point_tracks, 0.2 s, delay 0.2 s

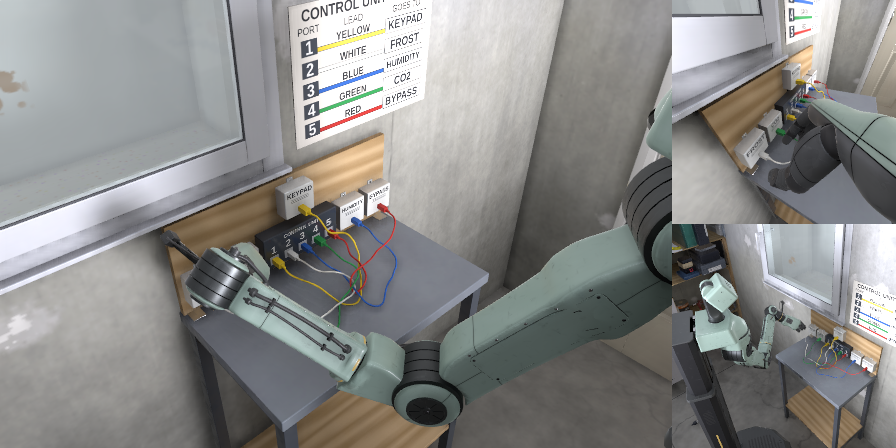R -217 111 1017, -50 45 74, 60 -44 67, 31, tips 19 22 149, 19 91 150, 8 53 90, -13 48 80. Base. Camera 834, -1 -82 -58
0: (241.6, 256.4, 0.929)
1: (206.9, 290.2, 1.000)
2: (227.3, 276.1, 1.034)
3: (0.019, 0.022, 0.149)
4: (0.019, 0.091, 0.150)
5: (0.008, 0.053, 0.090)
6: (-0.013, 0.048, 0.080)
base: (0.000, 0.000, 0.000)

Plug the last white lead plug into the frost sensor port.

0: (253.4, 252.4, 0.889)
1: (212.3, 298.9, 0.938)
2: (225.3, 280.4, 0.979)
5: (0.008, 0.053, 0.089)
